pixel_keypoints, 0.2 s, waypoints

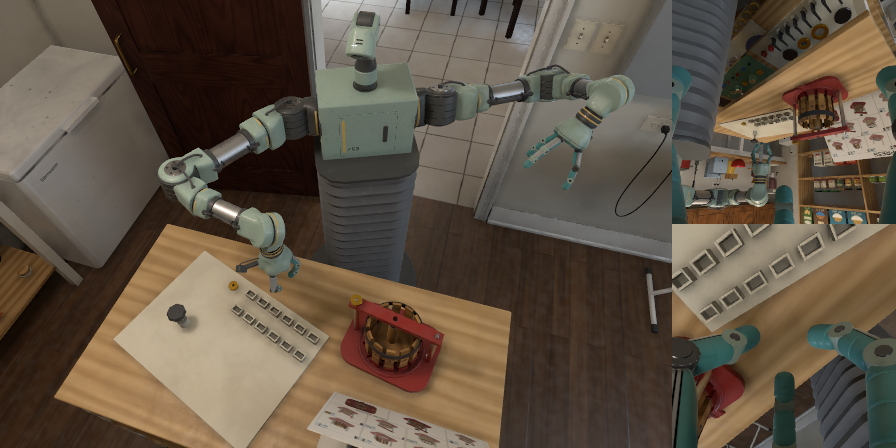R -156 152 1232, 4 58 81, 12 -81 58, 43, tips 0 -30 146, 26 14 146, -25 15 146. L 570 -158 1213, -48 70 53, 77 63 -13, 142, tips 0 82 147, 71 -41 147, -71 -41 147. Base. Camera 1279, -4 -58 -81

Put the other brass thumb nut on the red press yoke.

R412546552421591550420566546t500501500i500500500m499500500 L737361499728440499680387500 B500500500
